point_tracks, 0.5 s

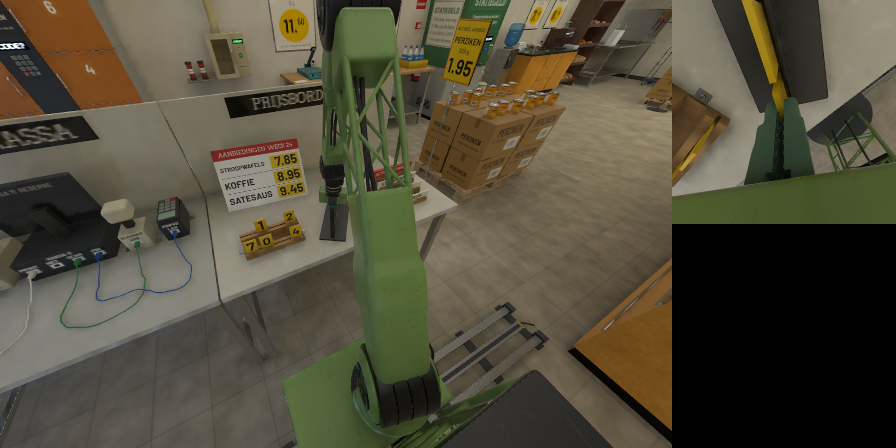R -11 -35 977, 0 72 70, 99 8 -8, 4. Base. Camera 760, 0 -72 -70
0: (332.4, 192.7, 0.894)
1: (329.8, 214.8, 0.978)
2: (335.3, 215.2, 0.976)
base: (0.000, 0.000, 0.000)

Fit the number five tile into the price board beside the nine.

0: (332.3, 194.0, 0.898)
1: (330.3, 215.9, 0.983)
2: (334.8, 216.3, 0.981)
